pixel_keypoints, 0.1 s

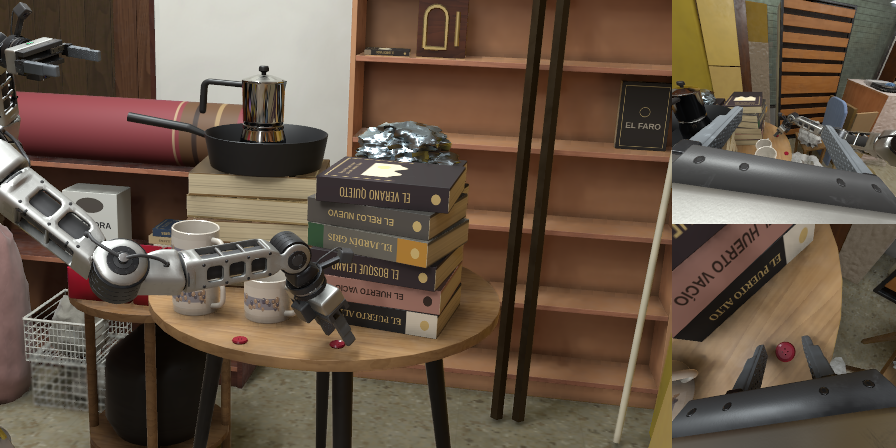R 4 200 1627, 40 72 56, 63 23 -75, 49. L -502 -309 1698, 91 21 -37, -42 39 -82, 110. Camera 652, 3 -96 -27

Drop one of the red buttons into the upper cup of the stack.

R473598501
